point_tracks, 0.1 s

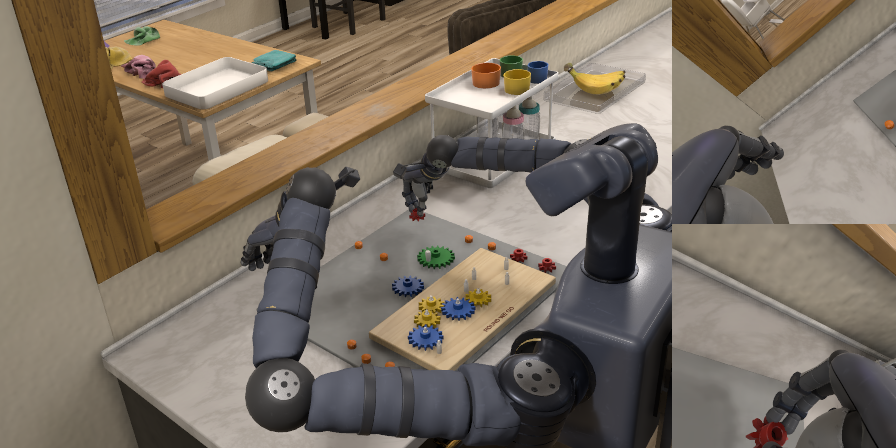R 197 -38 2024, 9 85 53, -43 -44 79, 13, tips 15 31 124, 23 59 125, 6 58 125, -10 41 57, -21 40 52. L -83 79 1406, 10 85 52, 72 31 -63, 96, tips 15 12 123, 21 -106 124, 4 -106 125, -13 -107 122, -28 -104 102. Base. Camera 1109, -10 -85 -52
0: (413.6, 163.9, 1.961)
1: (419.1, 210.2, 2.012)
2: (412.4, 204.5, 2.037)
3: (0.015, 0.031, 0.124)
4: (0.023, 0.059, 0.125)
5: (0.006, 0.058, 0.125)
6: (-0.010, 0.041, 0.057)
7: (-0.021, 0.040, 0.052)
10: (276.9, 208.9, 1.344)
11: (310.1, 281.5, 1.370)
12: (263.6, 258.1, 1.443)
13: (0.015, 0.012, 0.123)
14: (0.021, -0.106, 0.124)
15: (0.004, -0.106, 0.125)
16: (-0.013, -0.107, 0.122)
17: (-0.028, -0.104, 0.102)
base: (0.000, 0.000, 0.000)

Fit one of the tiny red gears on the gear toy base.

0: (421.6, 170.5, 1.912)
1: (426.4, 216.5, 1.967)
2: (420.9, 213.3, 1.982)
3: (0.016, 0.045, 0.120)
4: (0.022, 0.052, 0.123)
5: (0.006, 0.051, 0.123)
7: (-0.021, 0.041, 0.051)
10: (277.0, 208.9, 1.343)
11: (310.2, 281.5, 1.370)
12: (263.6, 258.1, 1.442)
